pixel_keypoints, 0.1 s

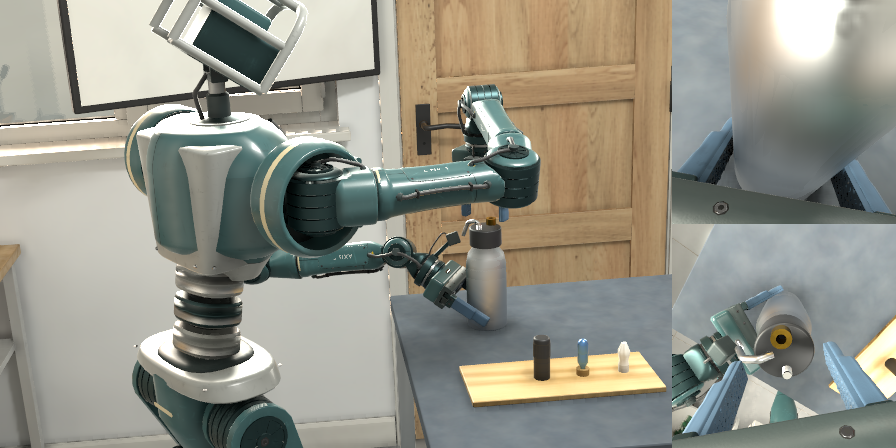R 279 -23 1972, 7 95 30, 78 14 -61, 70. L 295 168 2031, 81 54 -22, -43 30 -85, 74. Base. Camera 822, -6 -95 -30

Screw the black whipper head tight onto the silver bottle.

R645388500622481491671480509 L599577500644640502657616498 B500500500
